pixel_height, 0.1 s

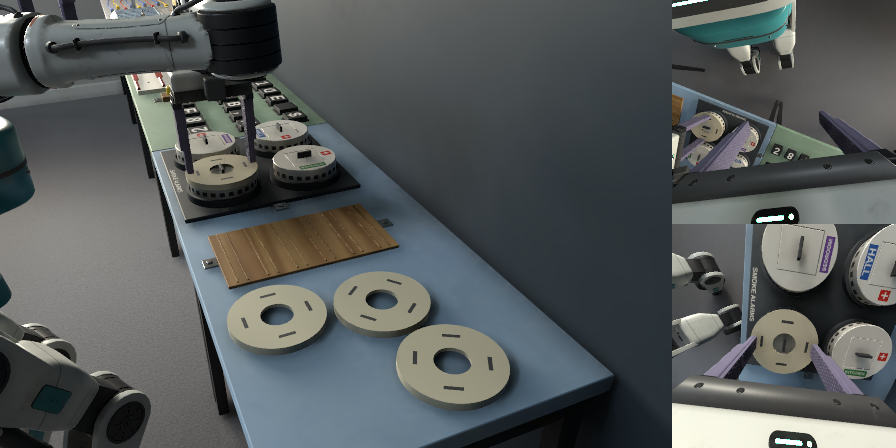R -216 421 951, 0 100 0, 92 0 38, 100. L -525 198 1094, 0 100 0, -81 0 59, 128. Base. Camera 483, -1 51 86, 100 2 0

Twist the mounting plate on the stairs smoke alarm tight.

R220161058500500500500 B500500500
